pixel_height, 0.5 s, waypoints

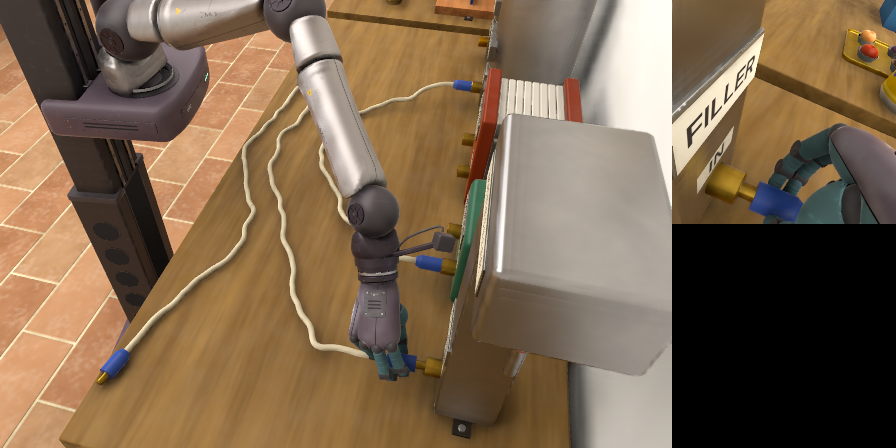R 100 743 434, 30 95 -8, -27 0 -96, 19, tips 14 30 124, 24 64 125, 7 65 125, -10 43 56, -22 42 51. Base. Camera 803, 0 71 70, 100 0 0

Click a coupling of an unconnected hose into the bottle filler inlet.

R413357062500509500485t505525491i498488496m499488495r500499500l501499501 B500500500
